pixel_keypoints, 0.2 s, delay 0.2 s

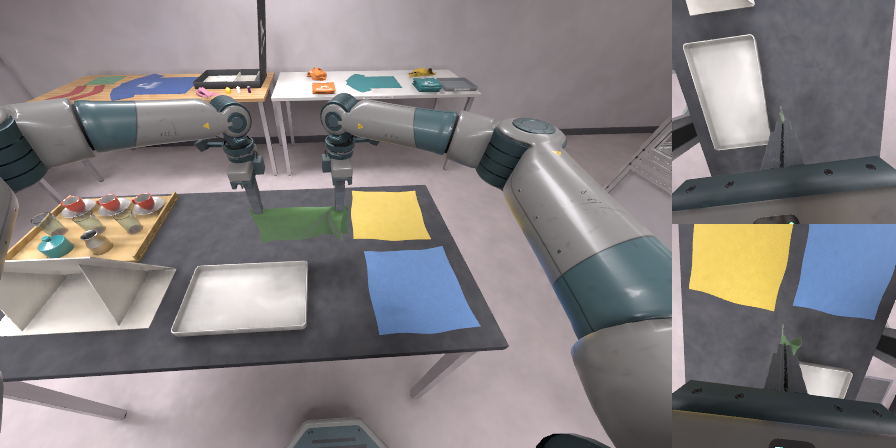R 9 -55 717, 0 70 72, 9 71 -70, 2. L -222 -44 703, 0 70 72, -8 -71 70, 2. Base. Camera 679, 0 -70 -71

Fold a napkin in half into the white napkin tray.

R503418505502464508503475500 L411422505422471509421480500 B473497500
